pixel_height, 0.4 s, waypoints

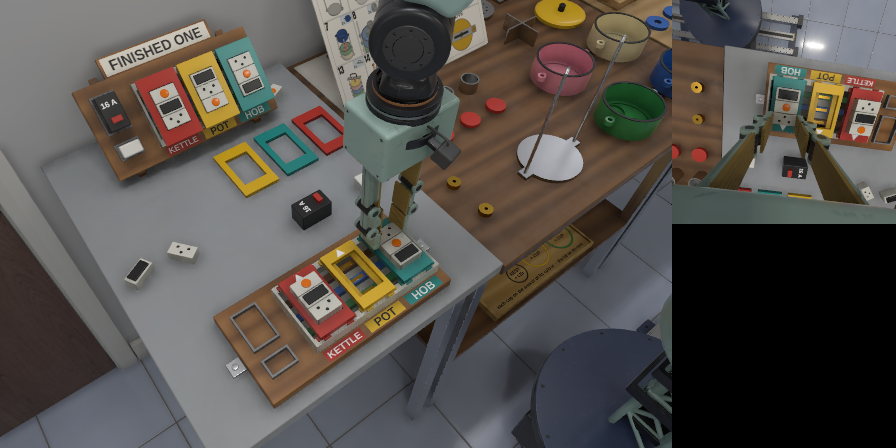R 84 668 515, 0 100 -1, -79 -1 -61, 42. Base. Camera 747, 1 79 61, 100 -1 0

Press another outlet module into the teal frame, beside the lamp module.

R383226072500500500490 B500500500
